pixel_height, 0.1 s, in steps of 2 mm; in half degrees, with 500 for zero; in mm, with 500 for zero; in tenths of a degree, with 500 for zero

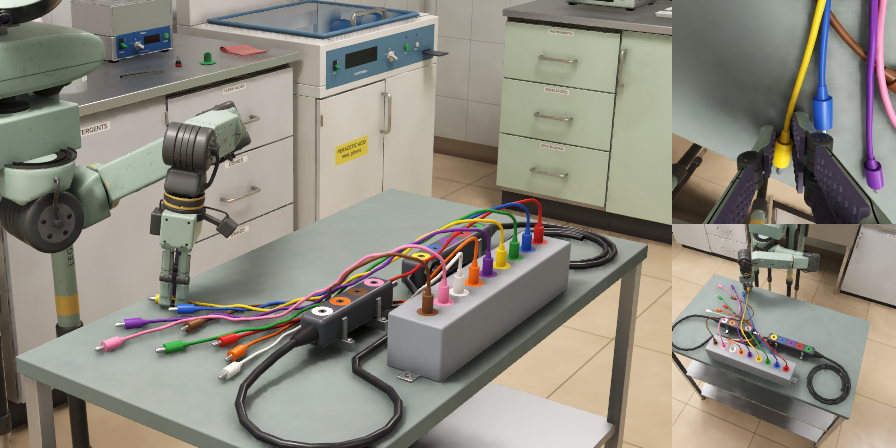R -250 705 1647, -13 99 1, -6 0 -100, 15. Base. Camera 1576, 0 33 94, 100 -1 0

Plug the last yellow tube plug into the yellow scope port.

R174287440500500500486 B500500500
